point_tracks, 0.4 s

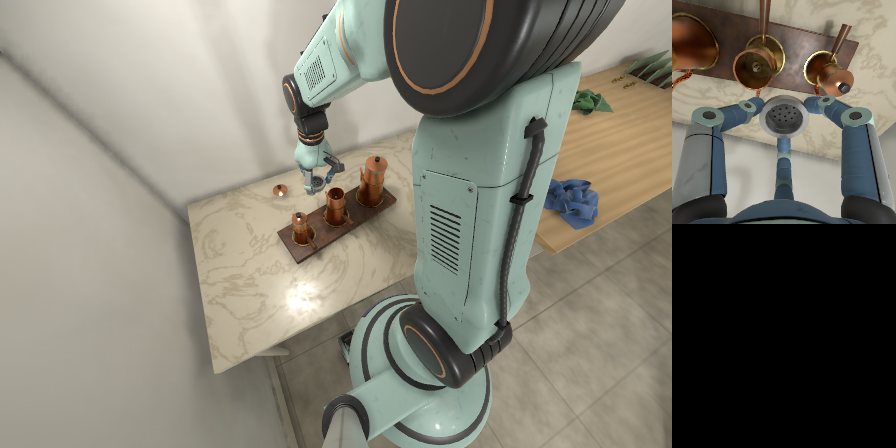R -58 -122 645, -1 52 85, -96 23 -15, 52, tips 0 -33 146, 29 17 146, -30 17 146. Base. Camera 701, 0 -51 -86
0: (311.7, 147.1, 0.543)
1: (327.1, 178.3, 0.651)
2: (302.8, 183.3, 0.640)
3: (0.000, -0.033, 0.146)
4: (0.029, 0.017, 0.146)
5: (-0.030, 0.017, 0.146)
base: (0.000, 0.000, 0.000)

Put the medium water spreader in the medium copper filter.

0: (334.7, 146.2, 0.547)
1: (344.1, 177.9, 0.653)
2: (325.2, 181.9, 0.645)
3: (0.000, -0.023, 0.143)
4: (0.015, 0.009, 0.141)
5: (-0.016, 0.009, 0.142)
